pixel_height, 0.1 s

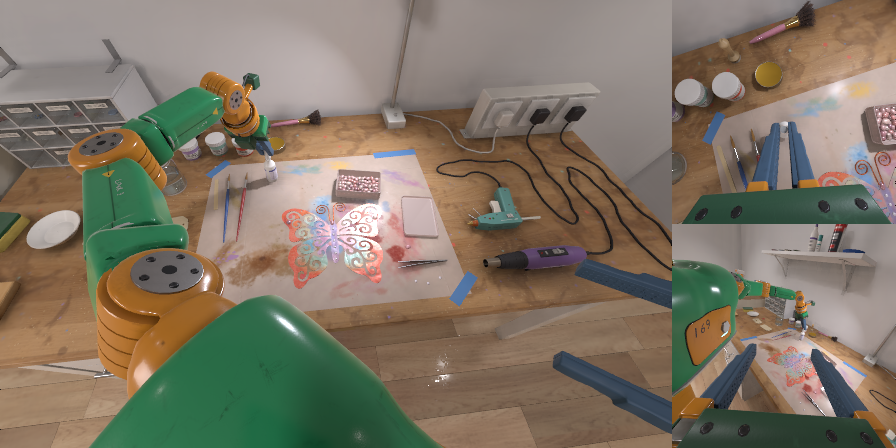R 207 223 60, -79 23 57, 57 -7 82, 80. L -177 444 525, 5 90 44, 99 1 -13, 11. Camera 546, 0 83 56, 100 0 0

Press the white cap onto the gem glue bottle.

R586315323500500500500 L265151099500500500489
